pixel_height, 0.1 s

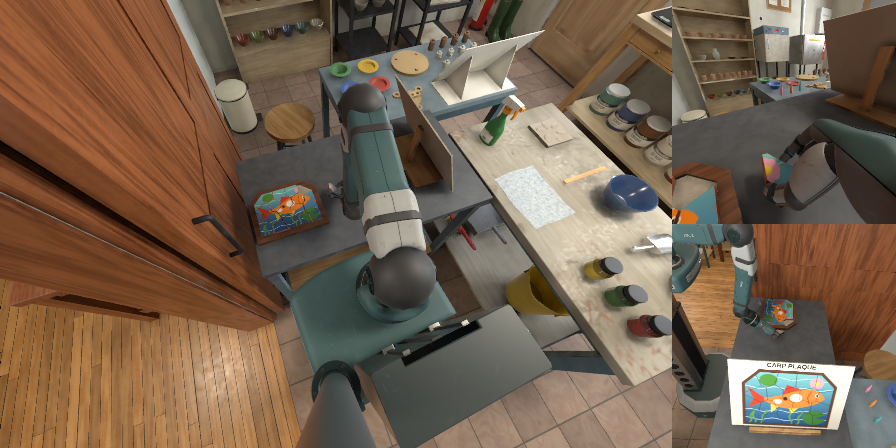R -7 893 580, -56 76 32, 52 3 85, 20, tips 15 22 124, 15 71 125, 7 44 69. Base. Camera 937, 0 90 43, 100 0 0

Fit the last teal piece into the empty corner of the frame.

R321187051494491500485t501504499i500497499m500500500 B500500500
